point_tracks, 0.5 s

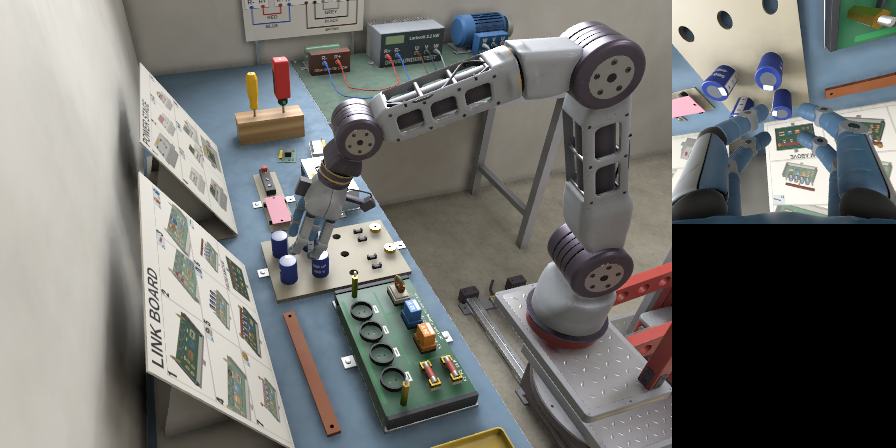R -61 32 950, -37 73 58, 7 64 -76, 32, tips 18 -24 147, 18 24 147, -18 24 147, -18 -24 147. Base. Camera 715, 0 -79 -62
0: (325.5, 191.5, 0.880)
1: (302.1, 231.2, 0.969)
2: (302.6, 249.8, 0.930)
3: (0.018, -0.024, 0.147)
4: (0.018, 0.024, 0.147)
5: (-0.018, 0.024, 0.147)
6: (-0.018, -0.024, 0.147)
base: (0.000, 0.000, 0.000)

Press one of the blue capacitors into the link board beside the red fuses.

0: (319.7, 197.2, 0.898)
1: (297.1, 237.3, 0.985)
2: (293.7, 254.0, 0.942)
5: (-0.018, 0.025, 0.147)
